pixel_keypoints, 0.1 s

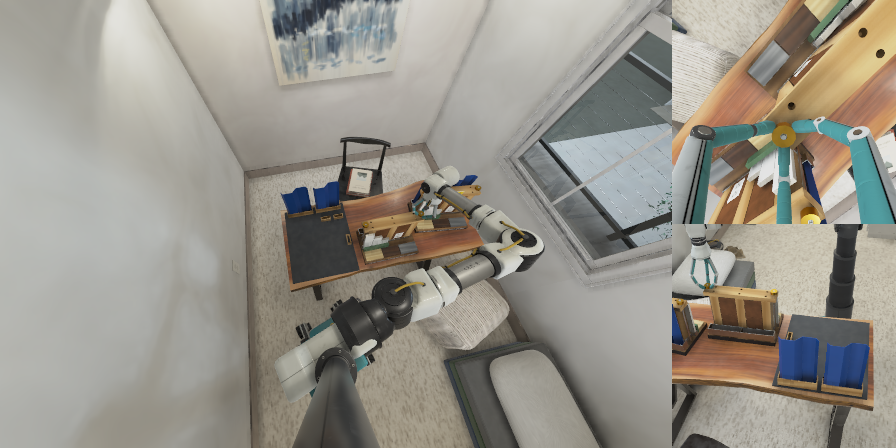R 436 -52 1147, 1 45 89, -43 -81 41, 24, tips 0 -18 199, 16 9 199, -16 10 198. Base. Camera 2013, -1 -45 -89

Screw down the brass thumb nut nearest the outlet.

R592465500583487502584480497t500507498i492496497m509491496 B500500500
